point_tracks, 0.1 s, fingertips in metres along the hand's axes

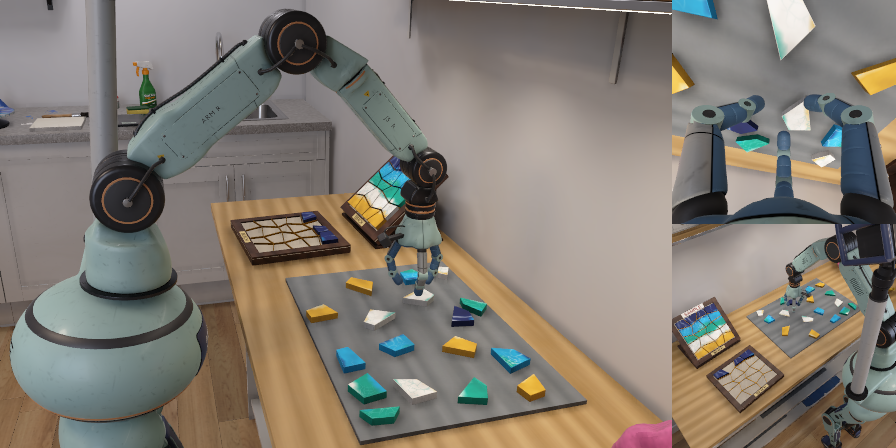R 165 120 1302, -1 93 37, -9 -37 93, 52, tips 0 -34 146, 30 17 147, -30 17 147. Base. Camera 654, 1 -93 -36
0: (417.7, 227.2, 1.258)
1: (417.8, 288.7, 1.269)
2: (410.6, 273.1, 1.335)
3 thumb: (0.000, -0.034, 0.146)
4 index: (0.030, 0.017, 0.147)
5 middle: (-0.030, 0.017, 0.147)
base: (0.000, 0.000, 0.000)

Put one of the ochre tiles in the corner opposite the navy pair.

0: (433.3, 236.4, 1.215)
1: (432.7, 300.1, 1.224)
2: (425.3, 283.5, 1.291)
3 thumb: (0.000, -0.033, 0.146)
4 index: (0.030, 0.017, 0.146)
5 middle: (-0.029, 0.017, 0.147)
